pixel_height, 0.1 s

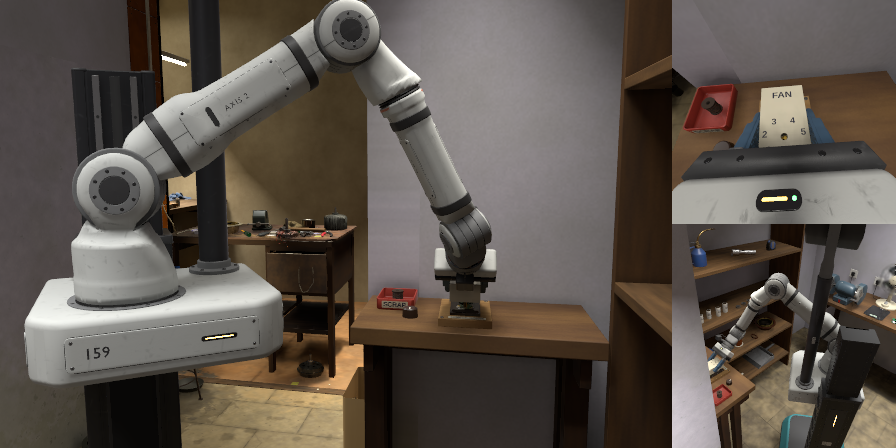R 258 260 1082, 19 60 78, 97 0 -24, 57. Base. Camera 323, 0 12 99, 100 1 0

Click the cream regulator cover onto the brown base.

R464285062500500500490
